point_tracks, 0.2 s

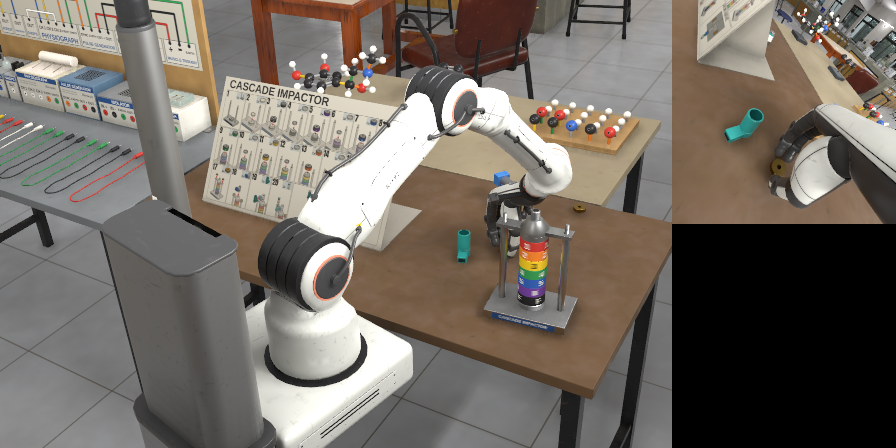R 392 46 1907, 6 85 52, -27 -48 83, 32, tips 21 40 176, 33 94 178, 9 93 178, -14 57 94, -30 55 85. Base. Camera 1083, -7 -85 -52
0: (506.3, 197.9, 1.846)
1: (509.1, 248.7, 1.886)
2: (499.2, 237.4, 1.929)
3: (0.021, 0.040, 0.176)
4: (0.033, 0.094, 0.178)
5: (0.009, 0.093, 0.178)
6: (-0.014, 0.057, 0.094)
7: (-0.030, 0.055, 0.085)
base: (0.000, 0.000, 0.000)

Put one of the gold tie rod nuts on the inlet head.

0: (506.3, 200.8, 1.849)
1: (507.5, 249.4, 1.897)
2: (501.0, 241.8, 1.926)
3: (0.021, 0.047, 0.176)
4: (0.033, 0.087, 0.178)
5: (0.009, 0.086, 0.178)
7: (-0.030, 0.056, 0.085)
